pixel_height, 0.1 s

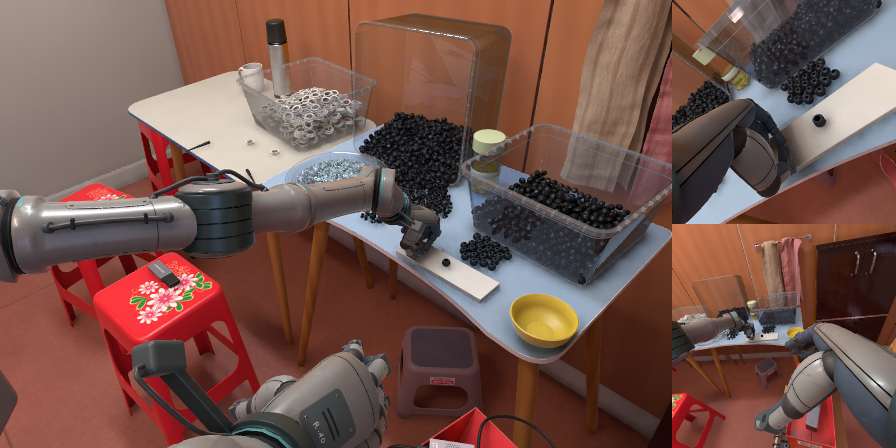R -51 378 292, -32 69 65, 89 -3 46, 93, tips 15 -10 122, 21 103 119, 4 105 123, -13 105 119, -28 101 98. L 133 679 823, 3 100 -3, -74 0 -68, 0, tips 18 -39 103, 19 -55 103, 6 -34 79, -8 -30 71, -18 -31 63. Camera 686, -4 58 81, 100 6 0

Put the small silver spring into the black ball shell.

R303379309 L422250014t500498500i500501500m500500500r500500499l501499501
